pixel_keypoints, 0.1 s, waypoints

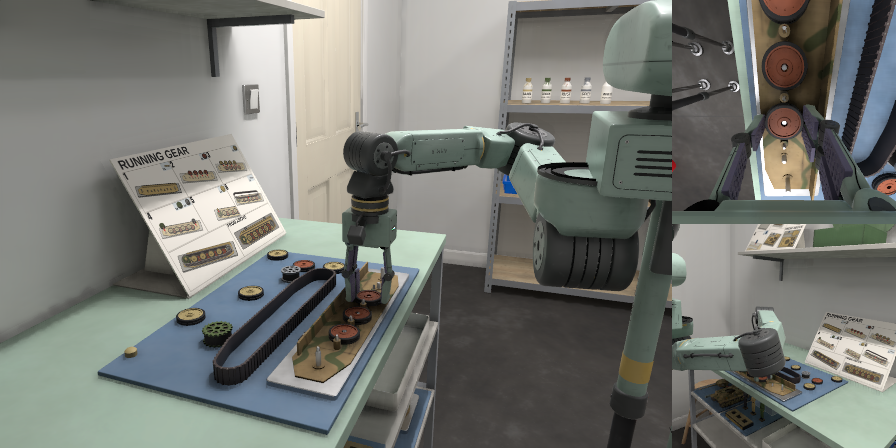R 59 118 880, 1 96 29, -93 -10 35, 47. Base. Camera 417, -1 -96 -29

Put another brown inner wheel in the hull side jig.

R532504502548604503516597500 B500500500
